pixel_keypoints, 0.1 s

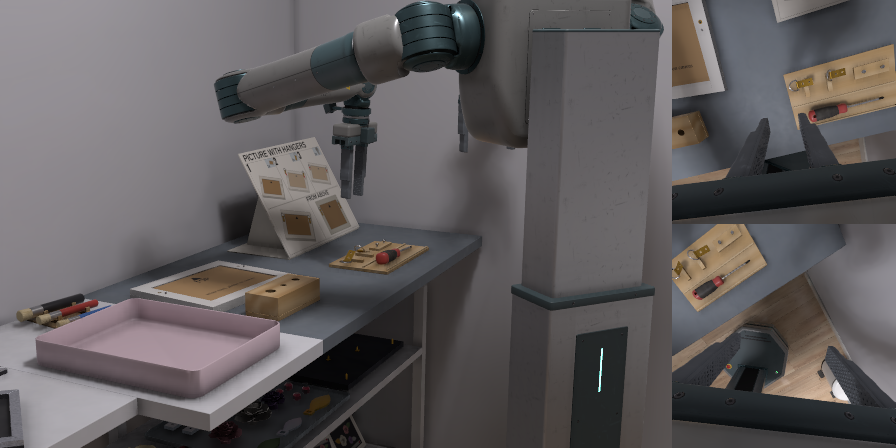R 379 -195 2246, 0 98 21, 91 -8 40, 128. L 39 -77 2156, -5 97 23, 55 -16 82, 44. Base. Camera 580, 0 -98 -21

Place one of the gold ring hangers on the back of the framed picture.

R651310500624384500674380500 L523393522518462524517468520 B500500500
